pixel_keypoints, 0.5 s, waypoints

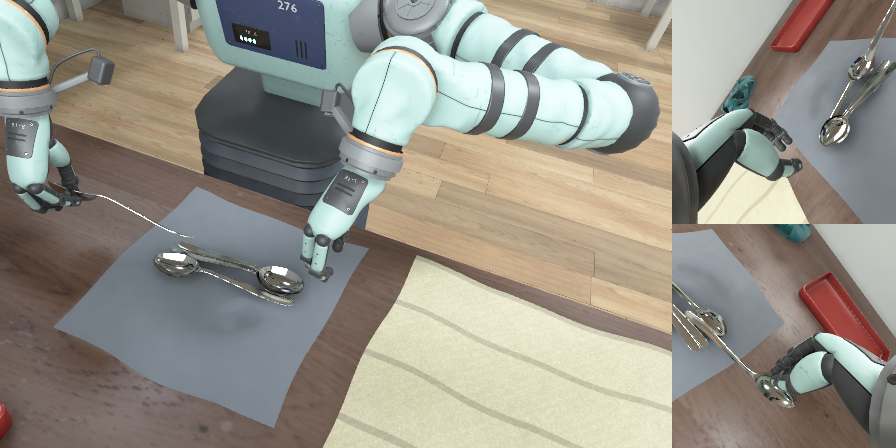R -321 -34 612, 6 43 90, -23 88 -40, 0, tips 13 34 104, 19 43 105, 3 44 104. L -7 35 573, -3 63 78, 53 -65 54, 22, tips 13 -22 104, 18 -57 105, 3 -57 105. Base. Camera 519, 9 -71 -70

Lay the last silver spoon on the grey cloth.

R243409470t502519492i498489495m501495497 L537428499533529492514565487
